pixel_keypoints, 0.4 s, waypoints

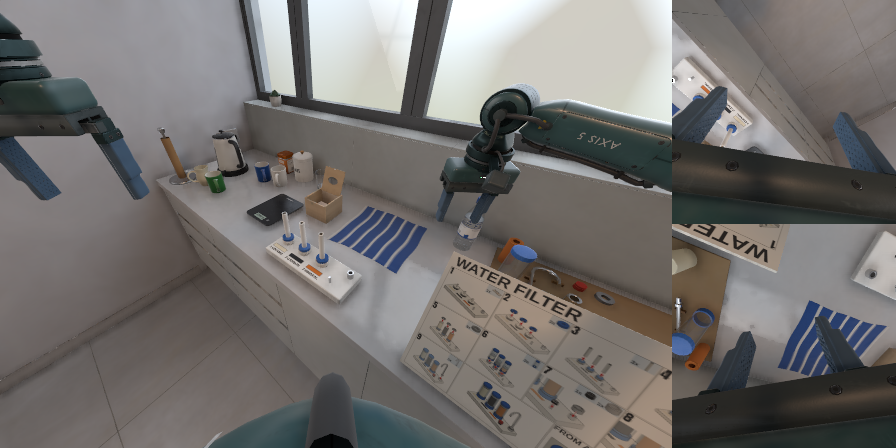R 259 -18 477, 0 74 67, -100 -5 5, 62. L -321 -46 294, 0 79 62, -100 1 -1, 110. Base. Camera 606, 0 -79 -62

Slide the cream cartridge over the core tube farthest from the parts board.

R703425468694513437649506451 L174285500 B500500500
